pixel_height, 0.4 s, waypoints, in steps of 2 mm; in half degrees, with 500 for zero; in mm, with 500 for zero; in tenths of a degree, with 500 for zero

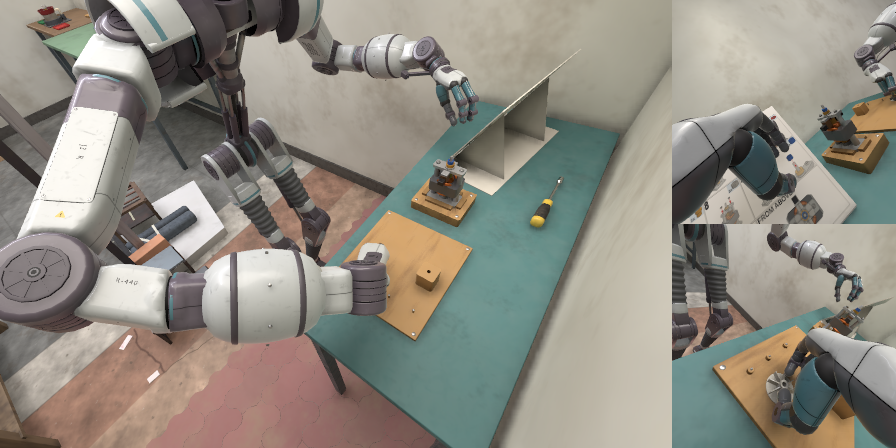R 6 702 409, 1 100 8, 30 -8 95, 12, tips 24 35 133, 26 82 135, 9 54 93. L 308 567 871, 22 79 -57, -27 61 74, 40, tips 21 -28 153, 30 -88 154, 6 -89 154. Base. Camera 1524, -9 76 65, 99 12 0

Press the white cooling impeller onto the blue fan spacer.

R371279411500500500494t500504500i501495500m500500500 L458117479500500500499t500500500m500500500
